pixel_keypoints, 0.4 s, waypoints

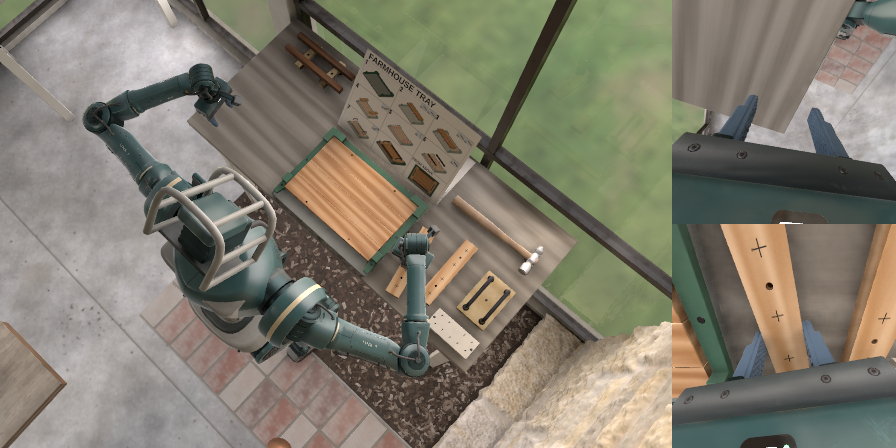R 226 115 1754, 6 28 96, 85 48 -20, 44. L -345 -334 1757, 6 27 96, -56 81 -19, 64. Base. Camera 1744, -6 -28 -96

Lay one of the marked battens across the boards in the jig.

R576539491566547491581560492 L375305500 B500500500
